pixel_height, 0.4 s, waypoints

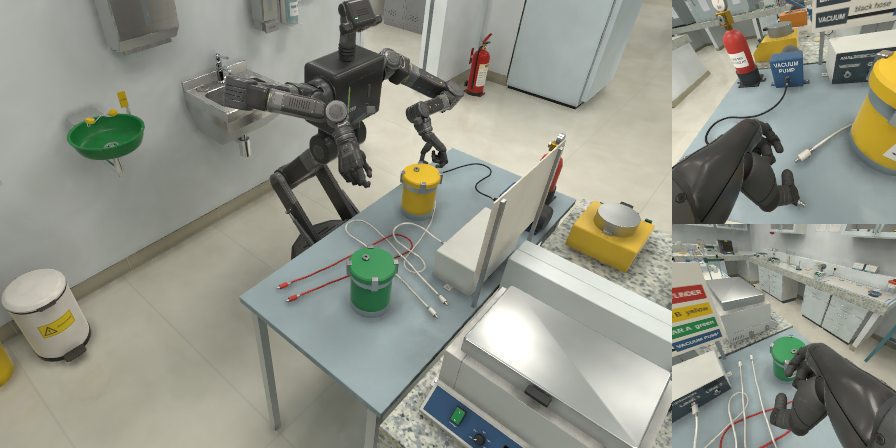R 103 826 1172, 52 85 -7, -14 0 -99, 14, tips 17 26 106, 17 68 108, 6 43 74, -10 40 66, -21 39 59. L 378 1054 1596, -19 90 -38, -95 -6 31, 15, tips 17 -25 107, 18 -68 108, 6 -43 74, -10 -40 66, -21 -39 60. Base. Camera 1126, 0 64 76, 100 0 0

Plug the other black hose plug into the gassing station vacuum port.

R369181300500500500501t500500500i500500500m500500500r500500500l500500500 L428165063497558496501t500500500i501499500m500500500r500500500l500500500 B500500500
